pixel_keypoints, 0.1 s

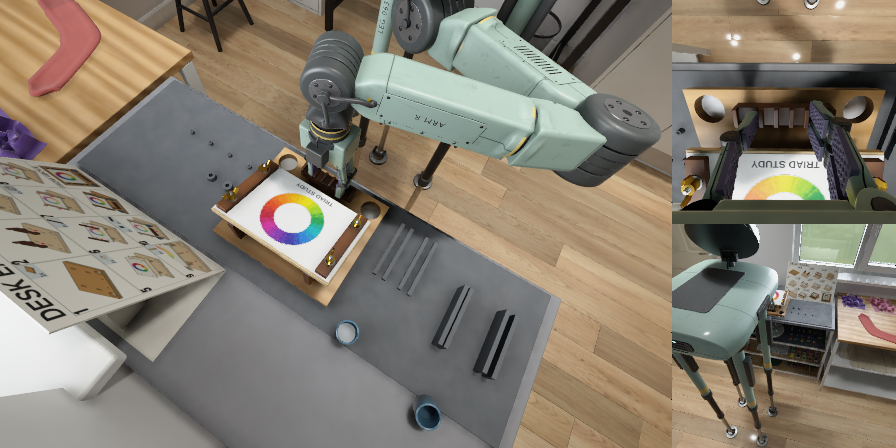R -15 -94 605, -5 38 93, 84 51 -17, 59. Base. Camera 1375, 5 -38 -92

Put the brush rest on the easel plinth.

R493373509477416506506442508
